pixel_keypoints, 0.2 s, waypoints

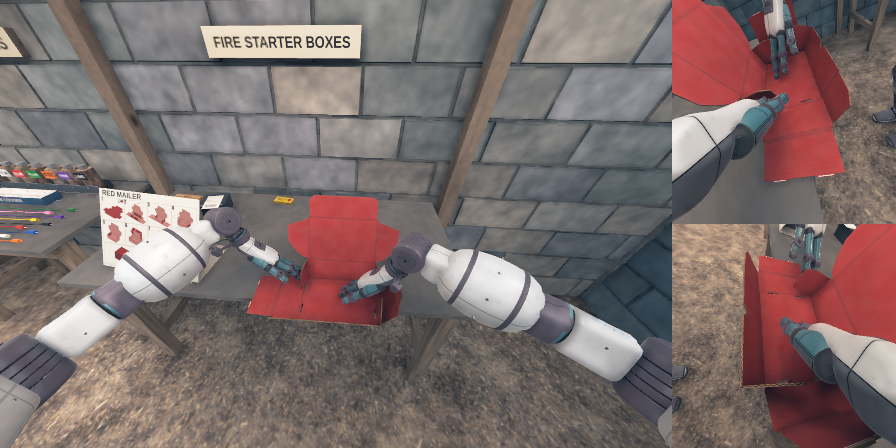R 124 269 698, 17 91 37, -78 -10 62, 36, tips 73 128 92, 38 177 120, 6 191 124. L -247 197 770, -15 87 48, -97 -3 -26, 35, tips 75 -127 92, 37 -176 120, 6 -190 126. Base. Camera 1455, 0 -79 -62

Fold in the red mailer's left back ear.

R532584524546635513535630502t500500500i500500500m494481518 L436546487428589486442587485t496498500i501499499m500499498 B500500500
